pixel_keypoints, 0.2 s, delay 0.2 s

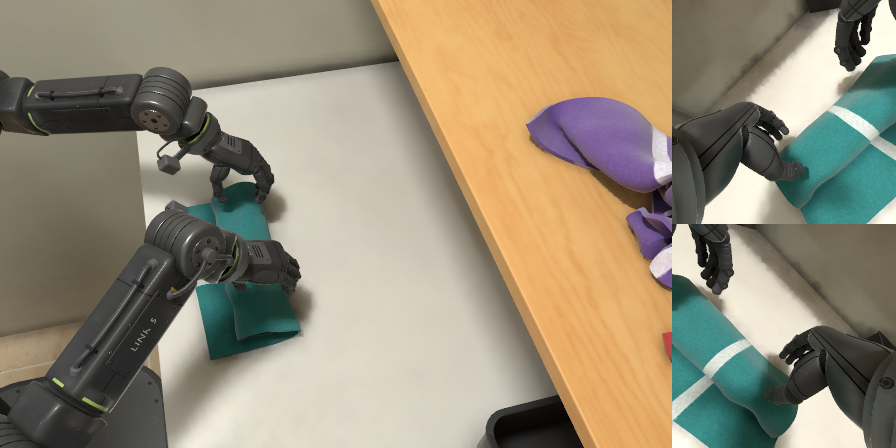R -107 79 902, -11 54 84, 91 -29 30, 43, tips 13 12 105, 17 67 105, 3 67 105, -10 67 102, -23 69 92. L -148 -43 988, -6 66 75, -99 4 -12, 43, tips 13 -12 105, 18 -67 105, 3 -67 105, -11 -67 102, -23 -69 92. Base. Camera 851, 4 -59 -81

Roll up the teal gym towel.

R450507506426584505469562506t500500500i500500500m500500500r499500500l500500500 L424364506405453505447451506t500500500r501500500l500501500 B474500501
